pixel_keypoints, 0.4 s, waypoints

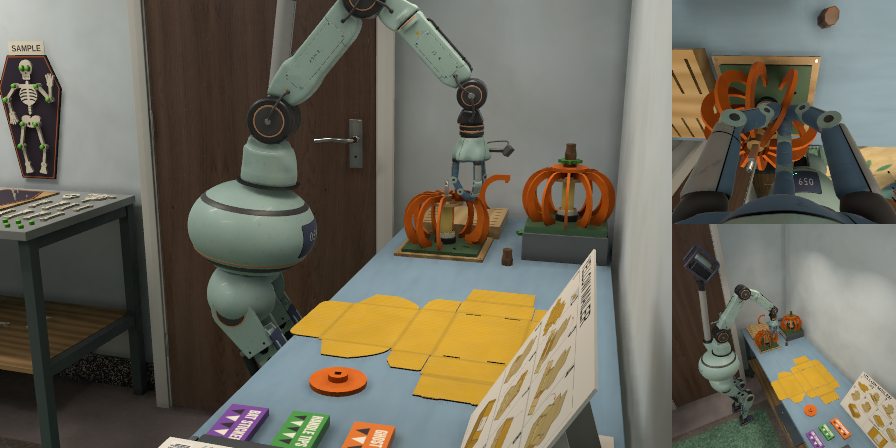R 338 -72 1865, 3 96 27, -74 20 -64, 2, tips 0 -12 146, 6 4 144, -6 4 144. Base. Camera 1307, -1 -97 -24

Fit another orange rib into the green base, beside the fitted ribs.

R630386503633454505626458502t500524484i492482490m507484491 B500500500
